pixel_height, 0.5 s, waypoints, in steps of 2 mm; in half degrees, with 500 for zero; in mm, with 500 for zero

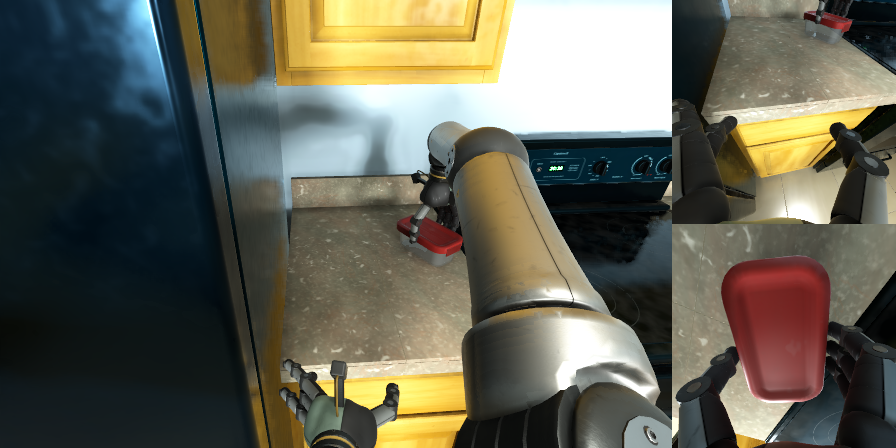R 245 472 785, -3 100 2, 83 2 55, 97, tips 0 -60 144, 23 54 147, 0 54 147, -23 55 147. L 23 495 355, 16 42 89, 99 0 -17, 109, tips 0 64 145, 23 -99 132, 0 -63 147, -23 -102 129. Camera 1452, 0 50 87, 100 0 0

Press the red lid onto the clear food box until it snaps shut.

R432218511518500497529t500488501i500518500m500518500r500516500 L349385478500500500501t500500500i500496496m500500500r500501501
